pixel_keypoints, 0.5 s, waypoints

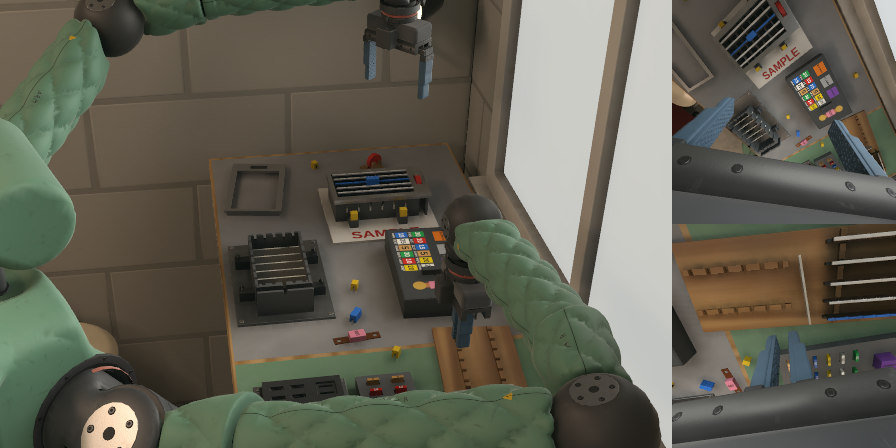R 196 175 1631, -1 84 54, 20 53 -82, 12. L 108 -256 1870, -1 84 54, 75 36 -55, 110. Base. Camera 1127, 1 -84 -54

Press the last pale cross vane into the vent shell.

R654627499644708499650728499 L562192500587302500531273500 B500500500
